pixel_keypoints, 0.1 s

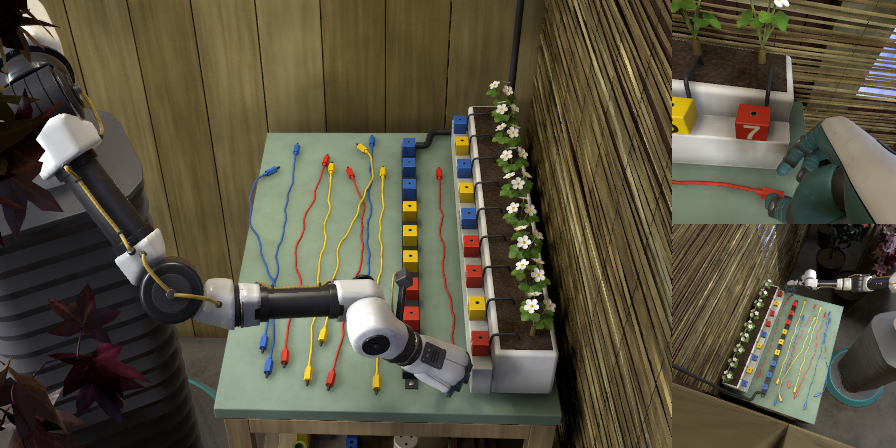R 194 250 1527, 18 41 89, 93 21 -29, 10, tips 15 29 124, 15 64 125, 6 44 75, -10 40 66, -21 39 59. Base. Camera 1242, -4 -76 -65

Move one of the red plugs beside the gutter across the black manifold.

R605704512601726512620734511t500500500i500500500m500500500r500500500l500500500 B500500500
